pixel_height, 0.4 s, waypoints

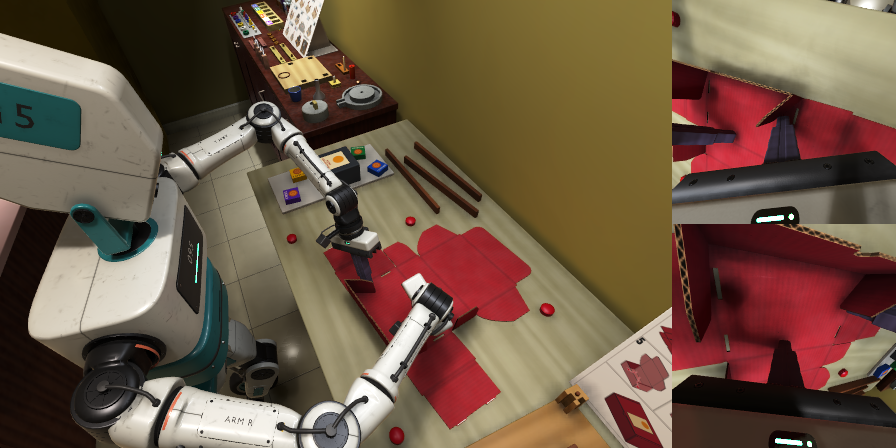R 125 857 481, 4 87 48, -45 -41 79, 0. L -5 849 549, 18 93 -31, -75 33 57, 0. Base. Camera 874, -8 74 67, 99 11 0

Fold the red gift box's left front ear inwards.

R419306005499500500500 L365296023500500500501 B500500500
